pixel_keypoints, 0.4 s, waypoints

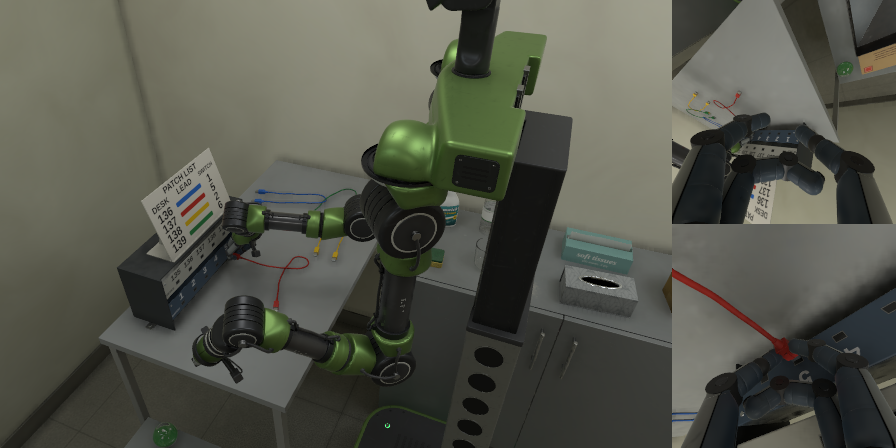R -311 91 1598, -42 56 72, -77 21 -61, 0, tips 0 -10 145, 12 13 143, -12 -21 97. L -255 273 1121, -13 27 95, -83 50 -25, 5, tips 0 21 146, 12 -23 146, -12 22 97. Base. Camera 1998, 0 -80 -60

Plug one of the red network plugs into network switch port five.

R409508502400539502395541502t500517492i500477488m500500500 L379680500381687501388680499t500500500i500500500m500500501 B500500500
